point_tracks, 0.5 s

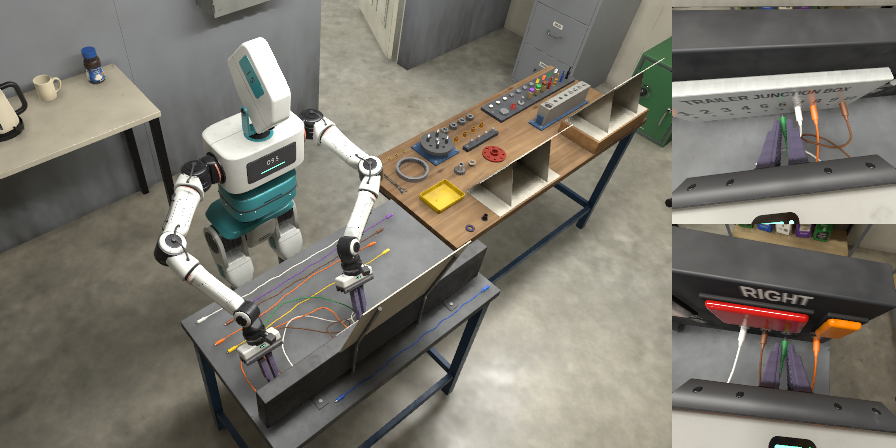R -190 493 1790, 28 88 38, -78 44 -45, 11. L 87 314 1970, 18 93 32, -76 34 -55, 10. Base. Camera 1716, 4 -67 -74
0: (261.4, 350.7, 1.744)
1: (277.9, 378.7, 1.797)
2: (269.8, 384.2, 1.783)
10: (354.5, 283.3, 1.931)
11: (357.3, 316.6, 1.961)
12: (363.8, 312.8, 1.978)
base: (0.000, 0.000, 0.000)

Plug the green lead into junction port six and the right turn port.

0: (262.5, 352.2, 1.742)
1: (277.7, 381.2, 1.793)
2: (272.4, 384.8, 1.783)
10: (356.1, 284.8, 1.928)
11: (360.0, 317.5, 1.961)
12: (364.3, 314.9, 1.972)
